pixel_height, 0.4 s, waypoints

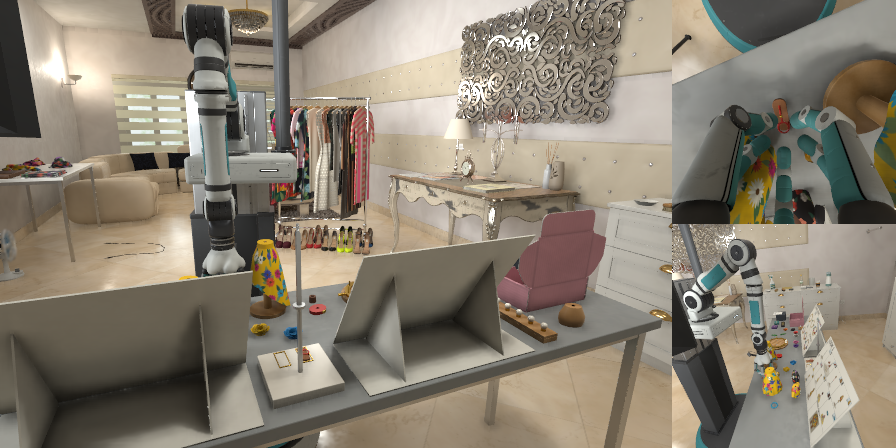R -287 449 946, 0 100 0, 61 0 -79, 34, tips 0 -25 146, 24 -8 147, 15 20 146, -15 20 147, -24 -8 146. Base. Camera 493, 0 24 97, 100 -1 0

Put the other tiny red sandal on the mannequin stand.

R227309019500499500501t500500500i500500500m500500500r500500500l501499500
